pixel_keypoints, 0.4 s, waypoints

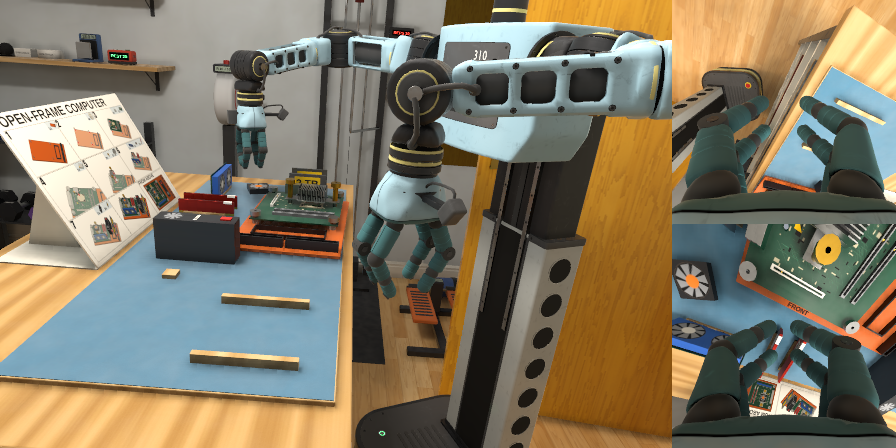R -206 -152 1126, -5 94 35, 39 34 -86, 13, tips 19 -15 130, 19 14 130, -19 15 130, -19 -15 130. L 78 65 568, -7 93 35, -92 8 -37, 31, tips 19 24 131, 19 -23 131, -19 -24 131, -19 24 131. Base. Camera 396, 6 -93 -35

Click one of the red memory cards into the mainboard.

R372366512376436516372443508t500497501i500503501m500502501r500498501 L574437500543582499582574502t500499500i500500500m500500500r500500500 B500500500
